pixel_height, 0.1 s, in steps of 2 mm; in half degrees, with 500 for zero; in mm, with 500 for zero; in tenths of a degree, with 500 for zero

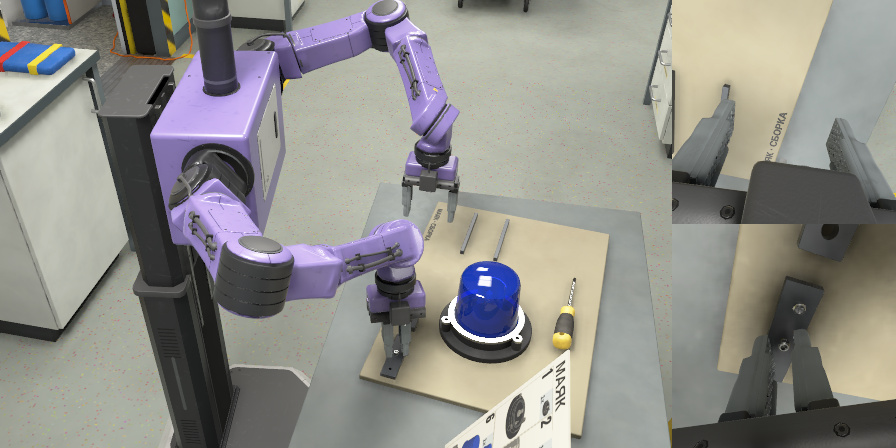R 79 975 898, 2 98 -17, 99 0 12, 18. L 161 885 1178, 0 100 0, -96 0 26, 78. Base. Camera 1864, -2 61 79, 100 3 0

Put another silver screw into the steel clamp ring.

R395347443500500500500 L428210490
